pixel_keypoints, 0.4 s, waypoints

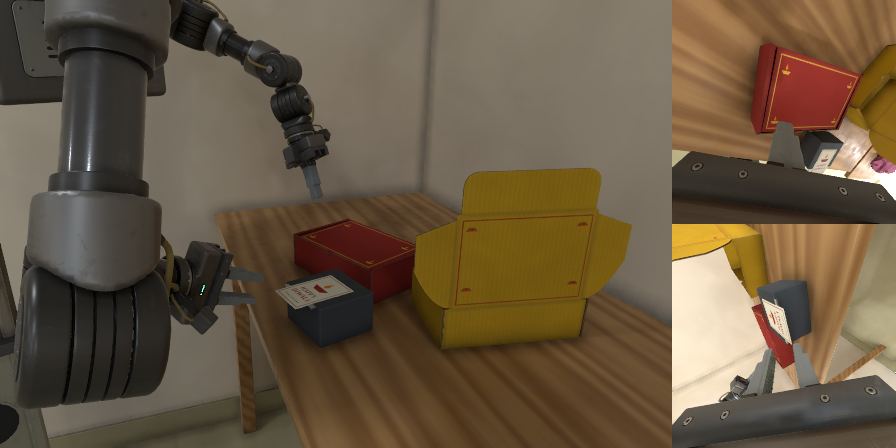R -135 101 786, 63 16 76, -36 93 10, 26. L -45 -70 1122, 27 96 0, 58 -16 -80, 0. Base. Camera 475, 0 -94 -34

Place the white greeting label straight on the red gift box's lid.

R377597537 L465377500483451498476454502 B500500500
